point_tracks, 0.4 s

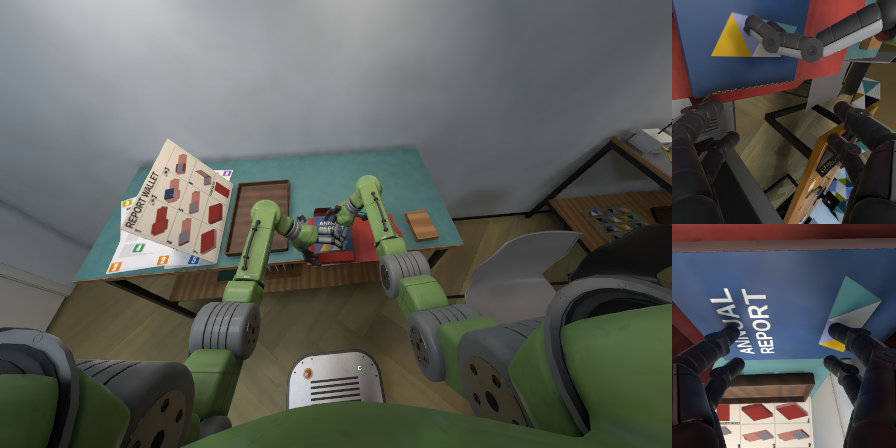R -19 22 890, -50 53 68, 8 81 -58, 84, tips 19 -50 147, 18 50 147, -18 50 147, -18 -51 146. L -23 96 770, 68 48 56, 73 -53 -44, 104, tips 19 55 147, 18 -65 145, -18 -55 147, -18 55 147. Base. Head -5 55. Camera 782, 0 -57 -82
0: (346.3, 211.4, 0.808)
1: (329.3, 218.1, 0.920)
2: (331.1, 239.8, 0.860)
3: (0.019, -0.050, 0.147)
4: (0.018, 0.050, 0.147)
5: (-0.018, 0.050, 0.147)
6: (-0.018, -0.051, 0.146)
10: (301.8, 235.4, 0.703)
11: (341.8, 242.1, 0.743)
12: (315.9, 259.2, 0.797)
13: (0.019, 0.055, 0.147)
14: (0.018, -0.065, 0.145)
15: (-0.018, -0.055, 0.147)
16: (-0.018, 0.055, 0.147)
base: (0.000, 0.000, 0.000)
head: (-0.088, 0.959)

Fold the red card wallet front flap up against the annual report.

0: (346.3, 213.6, 0.812)
1: (329.4, 220.0, 0.924)
2: (331.3, 241.5, 0.865)
3: (0.019, -0.049, 0.147)
4: (0.018, 0.050, 0.148)
10: (283.5, 244.8, 0.688)
11: (324.4, 250.6, 0.734)
12: (300.6, 262.9, 0.793)
14: (0.018, -0.057, 0.147)
head: (-0.090, 0.959)
